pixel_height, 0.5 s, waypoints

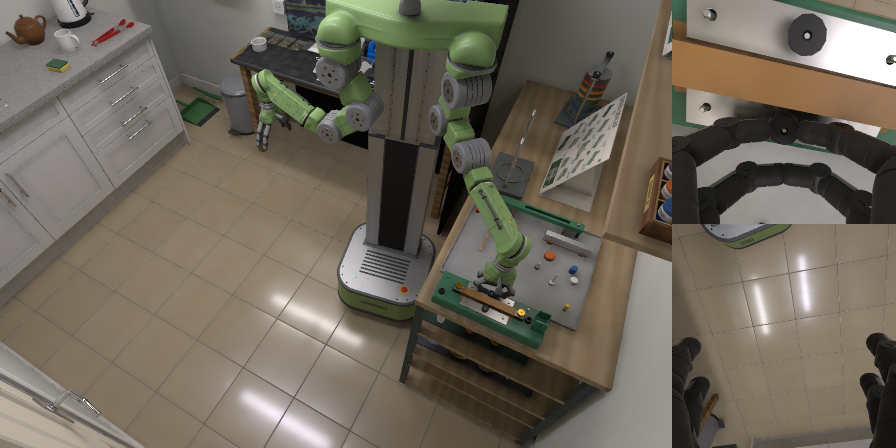R -297 1198 1408, 0 100 0, -61 0 -79, 126, tips 18 -74 147, 18 74 147, -18 74 147, -18 -74 147. L 461 1282 717, 0 100 0, -94 0 33, 15, tips 18 15 131, 18 -16 130, -18 -5 129, -18 5 129. Base. Camera 1341, -3 79 62, 100 4 0

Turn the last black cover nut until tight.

R273135143500500500500r500500500 L492290058500526500485t501472477i500538463m500534463r500466463 B500500500
